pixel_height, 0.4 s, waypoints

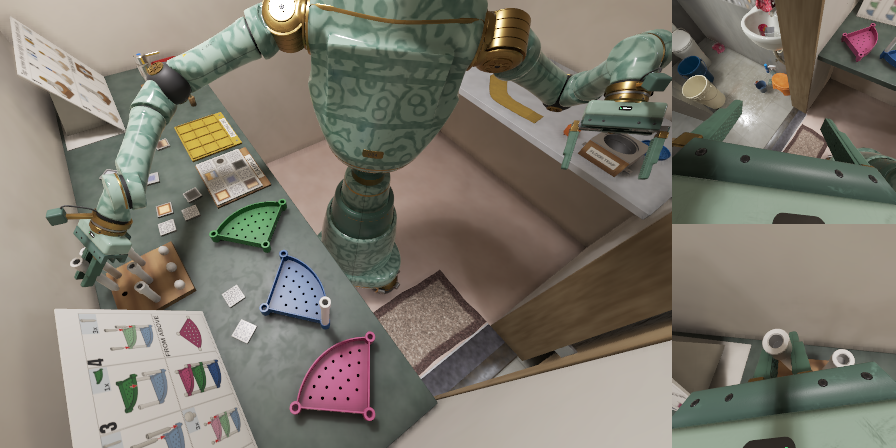R -513 605 264, -49 62 -62, -78 0 63, 16. L 534 414 422, -18 67 -72, -83 29 48, 110. Base. Camera 754, 2 83 56, 100 -3 0

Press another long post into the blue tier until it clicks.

R076271232500500500484 L603167340
